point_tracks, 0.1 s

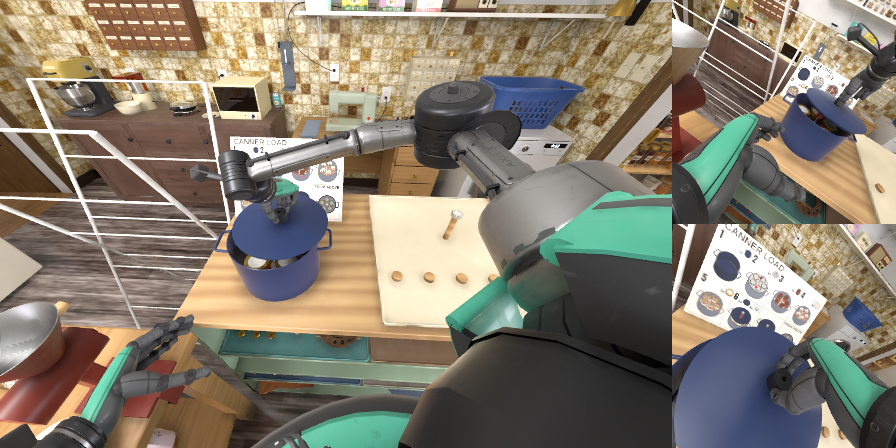R -146 -28 579, 0 66 75, 26 -72 64, 25, tips 16 25 124, 24 66 126, 5 65 125, -11 43 56, -22 42 51. L -252 213 394, 68 -3 73, 63 53 -57, 90, tips 15 6 124, 21 -99 126, 4 -100 125, -12 -100 122, -28 -100 105. Base. Head -32 42. Camera 594, 1 -73 -68
0: (268.1, 174.0, 0.488)
1: (274.9, 218.5, 0.564)
2: (282.3, 206.4, 0.593)
3: (0.016, 0.025, 0.124)
4: (0.024, 0.066, 0.126)
5: (0.005, 0.065, 0.125)
6: (-0.011, 0.043, 0.056)
7: (-0.022, 0.042, 0.051)
10: (91.0, 382.0, 0.306)
11: (201.0, 373.0, 0.362)
12: (184.1, 320.0, 0.425)
13: (0.015, 0.006, 0.124)
14: (0.021, -0.099, 0.126)
15: (0.004, -0.100, 0.125)
16: (-0.012, -0.100, 0.122)
17: (-0.028, -0.100, 0.105)
base: (0.000, 0.000, 0.000)
head: (-0.550, 0.739)

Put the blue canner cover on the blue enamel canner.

0: (256.6, 178.9, 0.489)
1: (265.8, 220.7, 0.569)
2: (271.1, 212.4, 0.589)
3: (0.018, 0.051, 0.115)
4: (0.022, 0.051, 0.121)
5: (0.005, 0.055, 0.120)
6: (-0.010, 0.042, 0.056)
7: (-0.021, 0.042, 0.050)
10: (90.0, 382.1, 0.305)
11: (200.6, 373.1, 0.361)
12: (183.6, 319.8, 0.424)
14: (0.021, -0.100, 0.126)
